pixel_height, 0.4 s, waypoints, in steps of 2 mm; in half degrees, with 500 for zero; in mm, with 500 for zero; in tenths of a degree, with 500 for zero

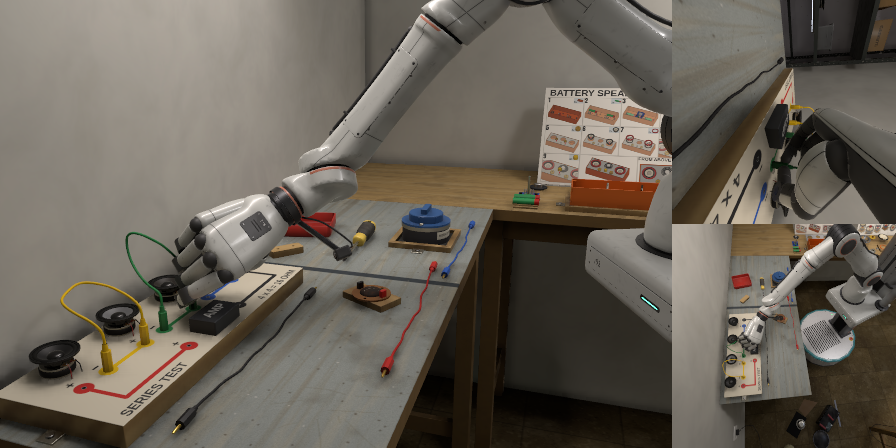R -239 384 886, -74 64 21, -34 -8 -94, 0, tips 23 53 154, 26 78 156, 9 64 90, -14 60 80, -31 59 73. Base. Camera 1232, -1 29 96, 100 2 0

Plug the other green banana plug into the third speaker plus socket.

R188295425500500500510t502490501i499512500m499499515r500498510l500497508 B500500500
